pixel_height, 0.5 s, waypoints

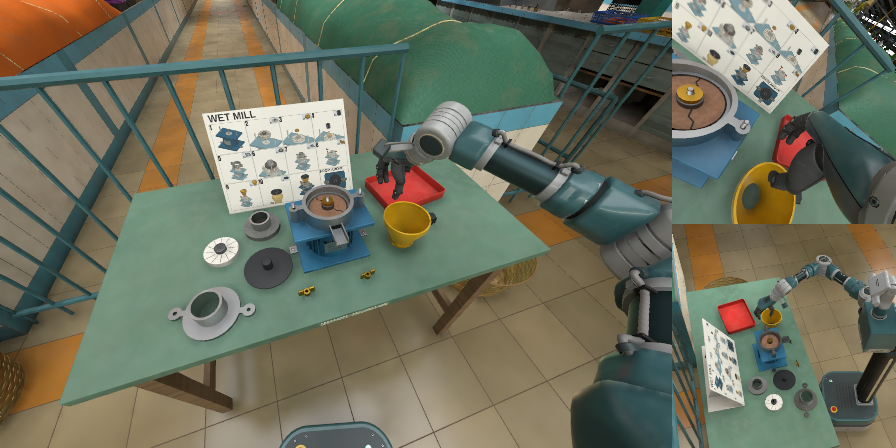R 134 397 490, 0 100 0, -30 0 95, 51, tips 15 14 124, 24 80 125, 7 80 125, -10 41 66, -21 39 59. Base. Head -3 47. Camera 571, 0 74 67, 100 0 0

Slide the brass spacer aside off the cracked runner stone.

R326189197500500500499t500500500i500500500m500500500r500500500l500500500 B500500500 E500500
